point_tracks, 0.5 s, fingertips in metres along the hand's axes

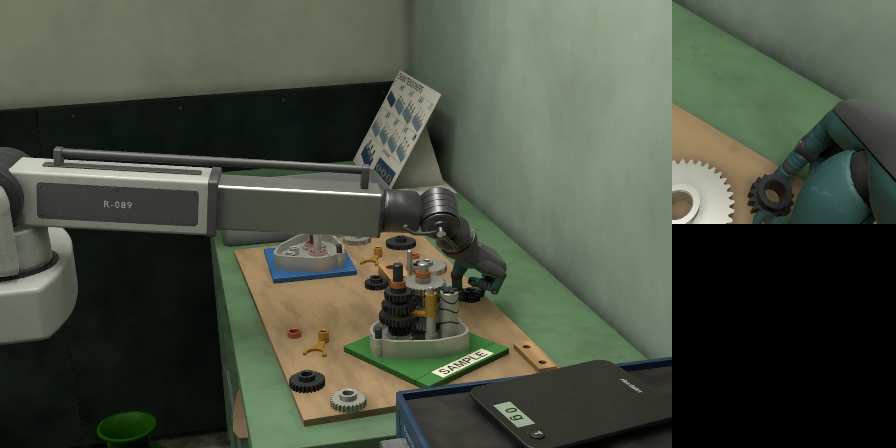R 255 127 1738, -9 82 56, 95 -10 30, 10, tips 16 23 122, 16 63 122, 7 33 79, -8 30 72, -16 31 63. Base. Camera 695, -4 -95 -31
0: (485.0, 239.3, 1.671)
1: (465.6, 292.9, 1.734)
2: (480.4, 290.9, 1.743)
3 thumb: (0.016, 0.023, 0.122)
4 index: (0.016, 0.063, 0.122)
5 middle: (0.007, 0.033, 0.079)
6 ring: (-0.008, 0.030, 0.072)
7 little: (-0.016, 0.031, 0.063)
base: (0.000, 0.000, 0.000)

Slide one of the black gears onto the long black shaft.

0: (484.1, 231.9, 1.668)
1: (467.5, 285.4, 1.733)
2: (477.4, 284.1, 1.739)
3 thumb: (0.017, 0.047, 0.115)
4 index: (0.019, 0.045, 0.117)
5 middle: (0.007, 0.032, 0.073)
6 ring: (-0.008, 0.028, 0.066)
7 little: (-0.016, 0.031, 0.059)
